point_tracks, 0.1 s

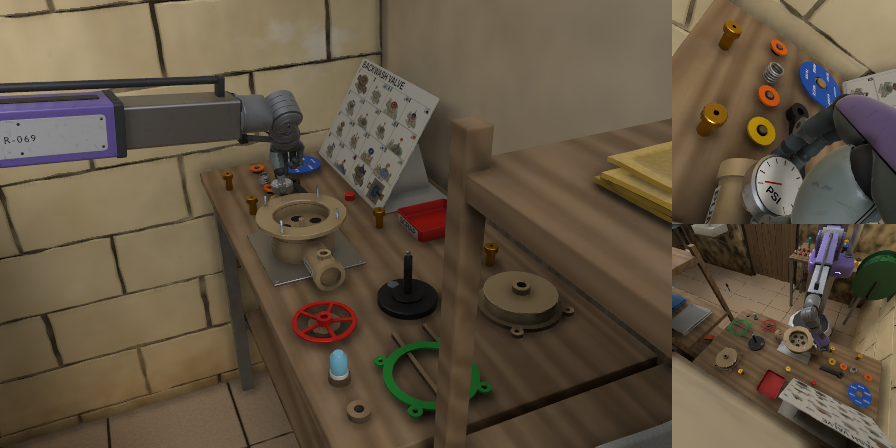R -123 -93 1387, 4 89 46, -9 -46 89, 42, tips 15 17 122, 24 73 123, 6 74 123, -8 28 64, -17 31 56. Base. Camera 694, -4 -87 -49
0: (276.7, 131.9, 1.332)
1: (281.3, 187.6, 1.360)
2: (280.9, 176.8, 1.415)
3: (0.015, 0.017, 0.122)
4: (0.024, 0.073, 0.123)
5: (0.006, 0.074, 0.123)
6: (-0.008, 0.028, 0.064)
7: (-0.017, 0.031, 0.056)
base: (0.000, 0.000, 0.000)

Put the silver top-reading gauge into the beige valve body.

0: (277.4, 132.5, 1.331)
1: (276.6, 186.5, 1.369)
2: (286.5, 178.4, 1.407)
3: (0.019, 0.051, 0.111)
4: (0.022, 0.053, 0.119)
5: (0.006, 0.057, 0.117)
7: (-0.017, 0.031, 0.057)
